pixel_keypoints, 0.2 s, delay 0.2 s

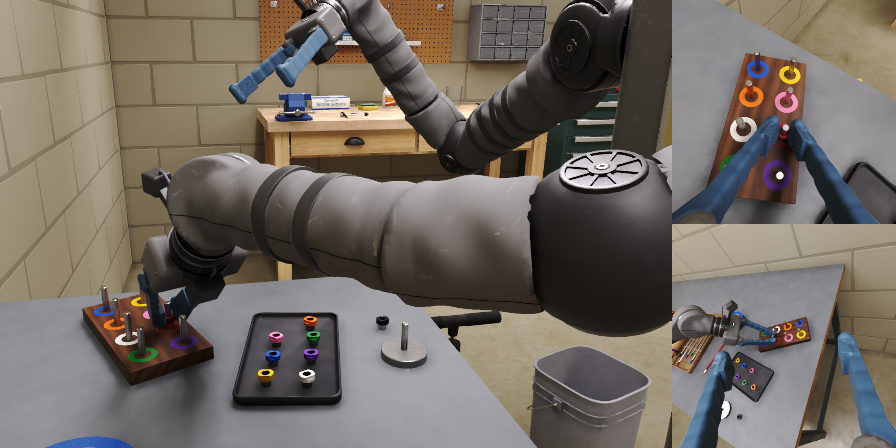R -113 -212 867, -56 71 -44, -62 0 79, 124. L -208 107 714, -42 52 75, 80 -18 57, 12. Camera 1208, 0 -96 -30

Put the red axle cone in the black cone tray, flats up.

L352504480342576481320583484
